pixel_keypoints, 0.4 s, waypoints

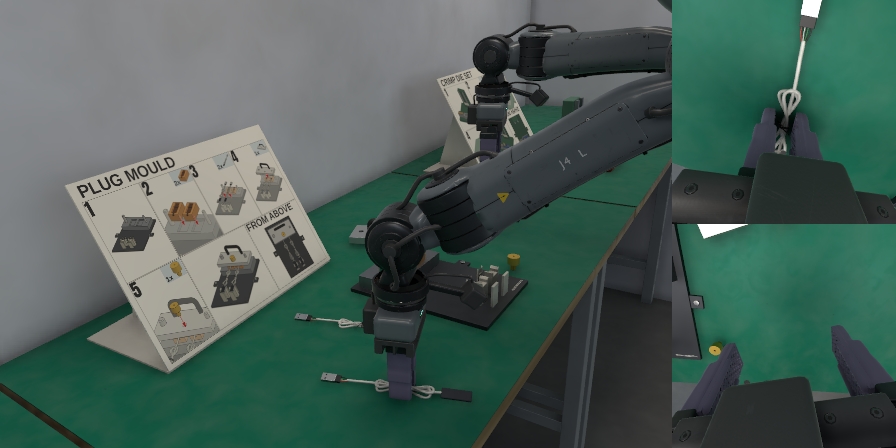R 310 -124 1166, 6 93 36, 34 -36 87, 92. L 87 209 763, 6 93 36, 29 -36 89, 19. Base. Camera 489, -6 -93 -36

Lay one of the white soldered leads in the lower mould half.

R655317499649418500655396500 L563608496567722486563736508 B500500500
